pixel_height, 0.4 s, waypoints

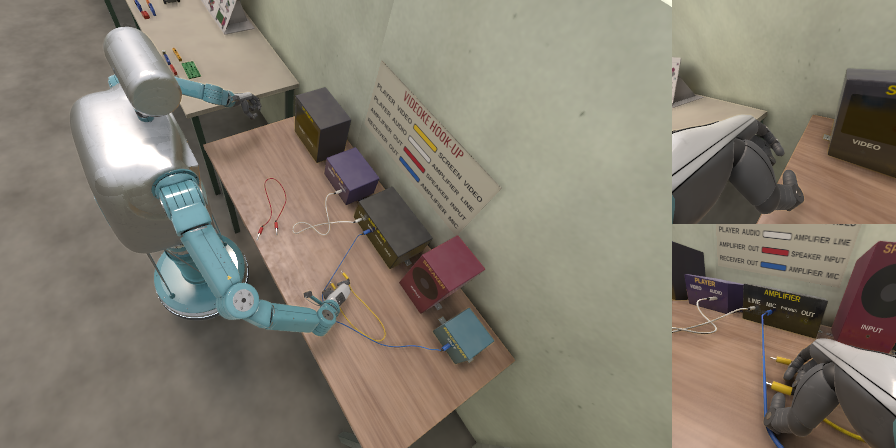R 147 1195 419, -16 84 52, 86 -14 49, 13, tips 18 27 106, 17 67 108, 7 43 74. L -203 1081 1157, 62 77 -15, -24 0 -97, 15, tips 17 -26 107, 17 -68 108, 6 -43 74. Base. Camera 1196, 11 86 50, 99 -13 0

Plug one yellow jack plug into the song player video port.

R332286000497500504503t499497501i500500500m500500500 L258113115t500500500i500500500m500500500 B500500500
